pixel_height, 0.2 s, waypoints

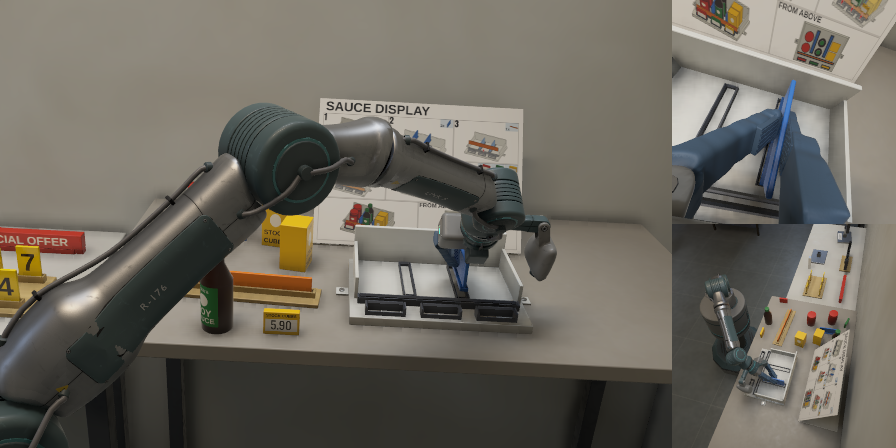R 249 517 1119, 1 71 71, 100 1 -2, 5. Base. Camera 581, 2 38 92, 100 -5 0

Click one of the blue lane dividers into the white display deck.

R460262054499500500495 B500500501
